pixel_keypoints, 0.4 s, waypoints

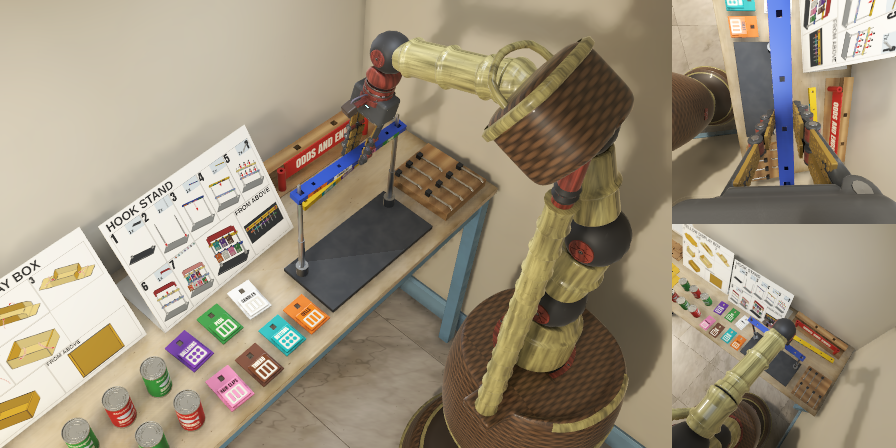R 48 -162 1648, -21 61 76, -70 -64 32, 27. Base. Camera 1481, 1 -63 -78

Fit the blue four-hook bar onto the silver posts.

R535336504524399506518390501 B500500500
